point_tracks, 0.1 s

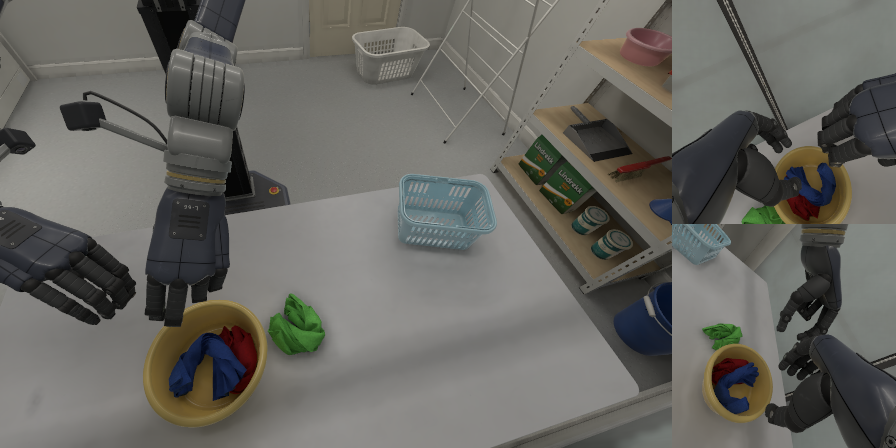R -302 87 393, 13 74 66, 97 5 -25, 48, tips 15 16 124, 21 78 125, 4 78 125, -12 79 122, -28 81 109. L -202 82 374, -37 65 67, -19 -76 63, 40, tips 15 -19 125, 24 -74 125, 7 -75 125, -10 -40 66, -21 -39 60. Camera 633, 5 -57 -82
0: (29.4, 220.6, 0.314)
1: (83.0, 286.9, 0.402)
2: (123.1, 292.6, 0.384)
3: (0.015, 0.016, 0.124)
4: (0.021, 0.078, 0.125)
5: (0.004, 0.078, 0.125)
6: (-0.012, 0.079, 0.122)
7: (-0.028, 0.081, 0.109)
10: (172.3, 227.7, 0.294)
11: (174.8, 268.6, 0.393)
12: (167.6, 312.2, 0.355)
13: (0.015, -0.019, 0.125)
14: (0.024, -0.074, 0.125)
15: (0.007, -0.075, 0.125)
16: (-0.010, -0.040, 0.066)
17: (-0.021, -0.039, 0.060)

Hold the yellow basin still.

0: (29.4, 220.6, 0.315)
1: (82.9, 286.8, 0.402)
2: (123.1, 292.6, 0.385)
3: (0.015, 0.015, 0.124)
5: (0.004, 0.079, 0.125)
7: (-0.027, 0.081, 0.109)
10: (172.8, 227.8, 0.295)
11: (175.1, 268.6, 0.394)
12: (168.0, 312.1, 0.356)
13: (0.015, -0.020, 0.124)
14: (0.023, -0.074, 0.125)
